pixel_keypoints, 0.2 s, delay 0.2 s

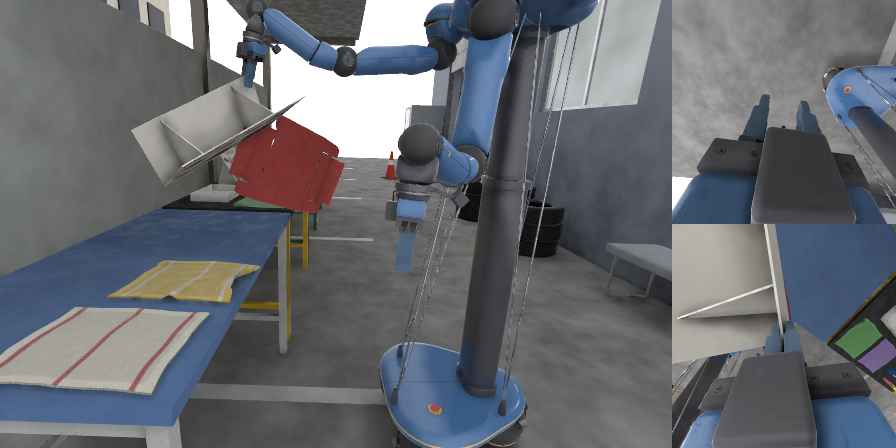R -297 -469 1192, -22 94 26, -72 -33 60, 7. L 131 72 693, -10 98 19, 21 -16 96, 40. Base. Camera 1232, 3 -97 -26

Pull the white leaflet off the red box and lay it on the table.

R417231501411288500410289499 L575463500 B500500500
